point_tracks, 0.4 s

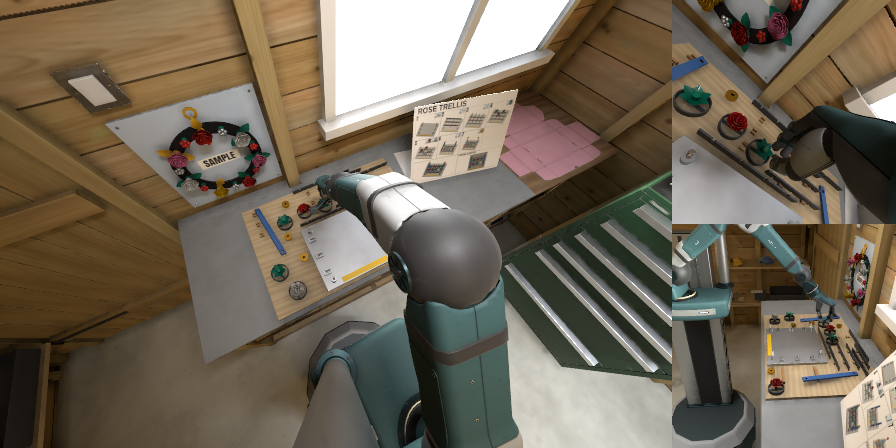R -30 -86 780, 5 44 90, -40 -82 42, 9, tips 15 35 124, 24 59 126, 6 59 125. Base. Head 63 63. Camera 1585, 0 -46 -89
0: (322.7, 176.9, 0.672)
1: (327.9, 201.5, 0.774)
2: (324.7, 195.2, 0.786)
3: (0.015, 0.035, 0.124)
4: (0.024, 0.059, 0.126)
5: (0.006, 0.059, 0.125)
base: (0.000, 0.000, 0.000)
head: (1.099, 1.098)

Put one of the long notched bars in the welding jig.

0: (311.9, 191.2, 0.719)
1: (318.3, 212.4, 0.821)
2: (315.0, 206.4, 0.833)
